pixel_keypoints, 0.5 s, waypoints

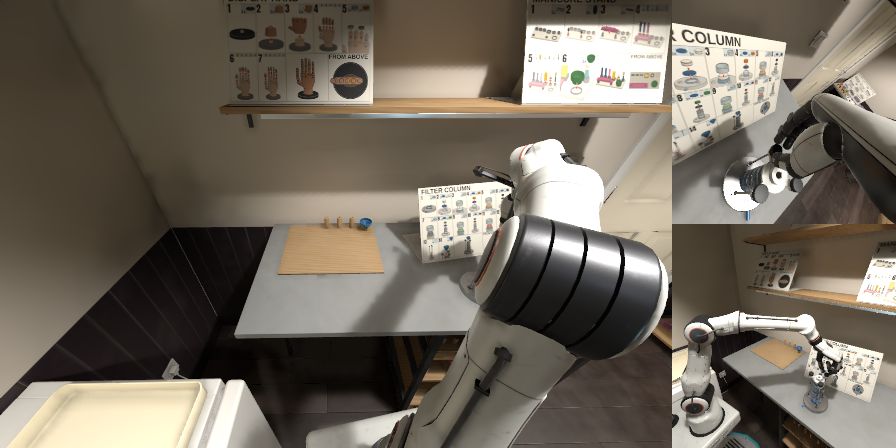R 533 29 705, 1 83 56, 82 -33 47, 15, tips 21 48 177, 33 84 178, 9 85 178, -14 57 94, -30 56 84. Base. Camera 1553, 0 -82 -57

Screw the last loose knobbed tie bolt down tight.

R686462494669518486666506510t501501500m500500500r500500500l500500500 B500500500
